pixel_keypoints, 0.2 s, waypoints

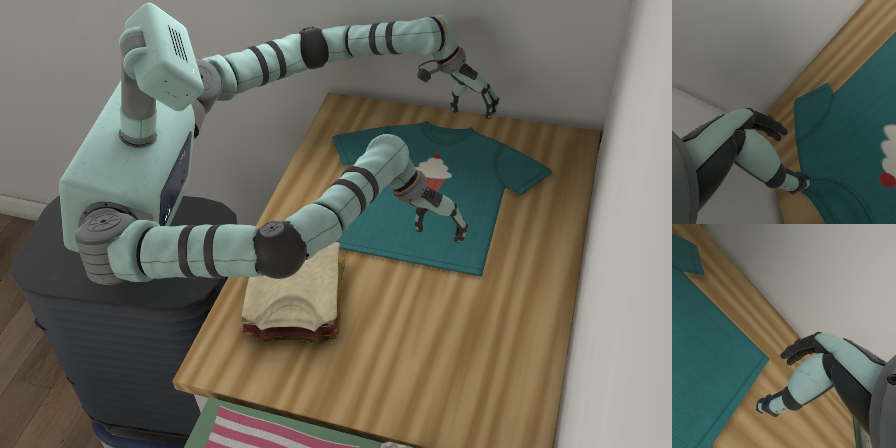R 198 13 1507, 7 69 72, 95 18 -26, 62, tips 13 3 105, 18 77 106, 4 77 105. L 306 -255 1754, 7 69 72, -95 -18 27, 62, tips 13 -2 104, 18 -77 105, 4 -77 105. Base. Camera 1211, -7 -69 -72

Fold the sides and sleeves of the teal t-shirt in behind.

R607453519586514517625522520t500505500i500496500m500498500 L641280512621342511654348513t500499500i500500500m500500500 B500500499
